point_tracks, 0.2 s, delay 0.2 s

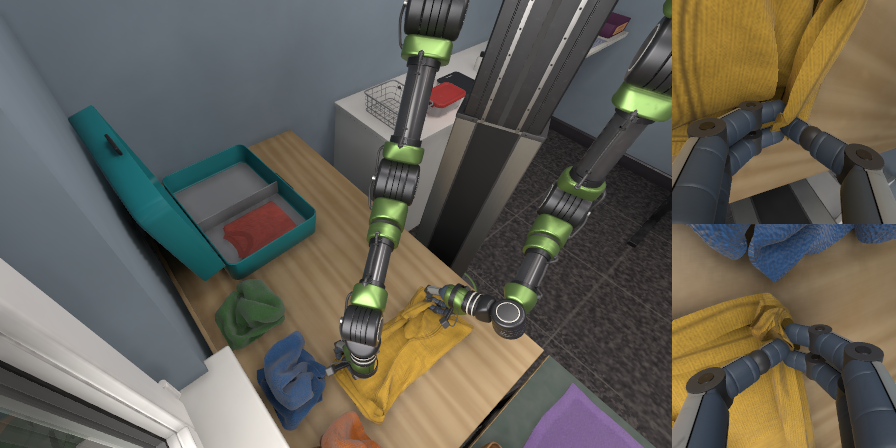R 23 348 904, -27 34 90, -42 -88 21, 0, tips 0 -4 141, 12 9 145, -12 6 144. L 275 222 1008, -35 23 91, -69 -72 -8, 0, tips 0 5 141, 12 -6 144, -12 -6 144. Base. Camera 942, 3 -64 -77
0: (359.6, 357.3, 0.796)
1: (345.6, 360.9, 0.902)
2: (342.4, 353.5, 0.906)
3: (0.000, -0.004, 0.141)
4: (0.012, 0.009, 0.145)
5: (-0.012, 0.006, 0.144)
10: (457.6, 298.4, 0.899)
11: (427.5, 297.4, 1.007)
12: (432.1, 302.2, 1.009)
13: (0.000, 0.005, 0.141)
14: (0.012, -0.006, 0.144)
15: (-0.012, -0.006, 0.144)
base: (0.000, 0.000, 0.000)

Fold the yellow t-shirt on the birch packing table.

0: (354.4, 348.7, 0.797)
1: (350.0, 367.0, 0.889)
2: (341.4, 351.1, 0.907)
3: (0.000, -0.022, 0.146)
4: (0.012, 0.018, 0.147)
5: (-0.012, 0.019, 0.147)
10: (451.9, 288.0, 0.898)
11: (425.5, 295.2, 1.006)
12: (438.1, 305.9, 0.998)
13: (0.000, 0.021, 0.146)
14: (0.012, -0.019, 0.147)
15: (-0.012, -0.019, 0.147)
